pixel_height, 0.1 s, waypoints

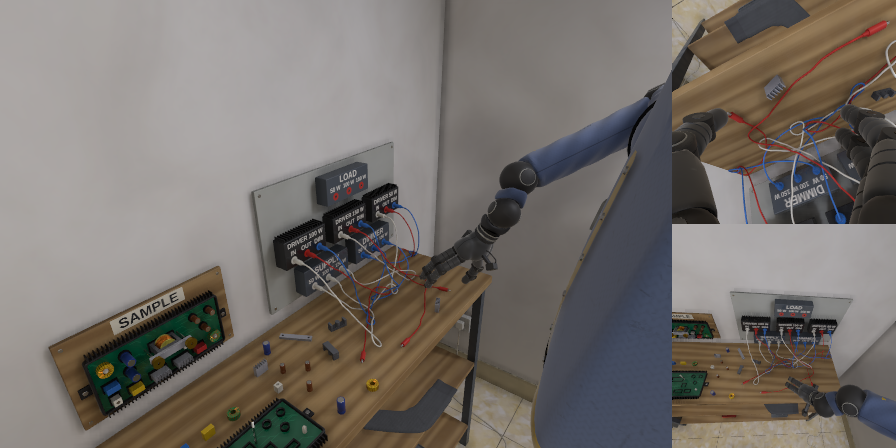R 291 631 1000, -42 87 27, -87 -30 -40, 129, tips 0 -77 177, 15 75 178, -15 75 178. Base. Camera 750, -2 40 92, 100 6 0

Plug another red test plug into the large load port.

R445278116493512497479t500508500i500484500m500484500 B500500500
